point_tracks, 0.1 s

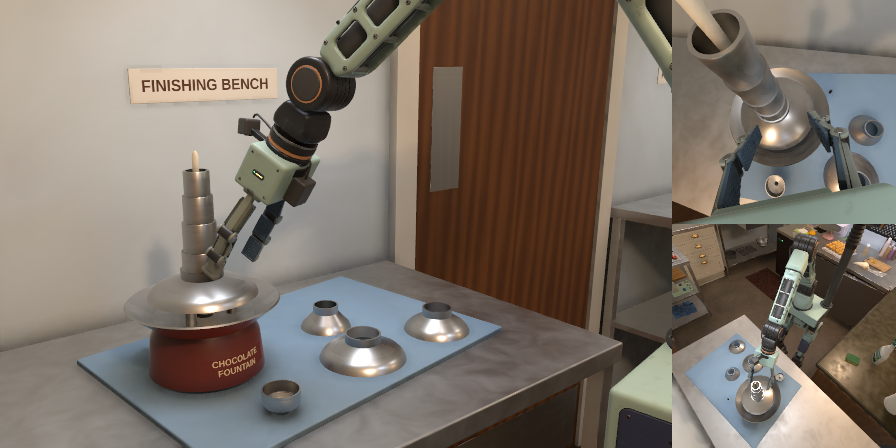R -144 46 904, -45 78 44, 46 -22 86, 82. Base. Camera 444, -1 -97 -24
0: (267.8, 187.7, 0.851)
1: (211.4, 265.0, 0.860)
2: (254.0, 246.0, 0.948)
base: (0.000, 0.000, 0.000)

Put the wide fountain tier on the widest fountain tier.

0: (301.5, 189.5, 0.861)
1: (248.8, 270.1, 0.863)
2: (286.4, 249.6, 0.956)
